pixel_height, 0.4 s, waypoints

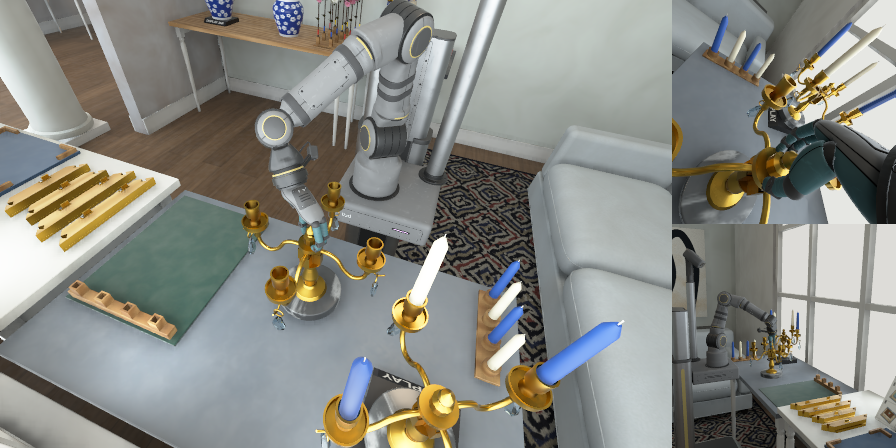R -20 465 433, -1 100 1, 58 1 -81, 34, tips 12 16 105, 20 62 105, 5 63 105. Base. Camera 656, 5 70 71, 100 -7 0

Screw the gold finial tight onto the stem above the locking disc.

R310237190499434499499t501499500i500500500m500500500 B500500500
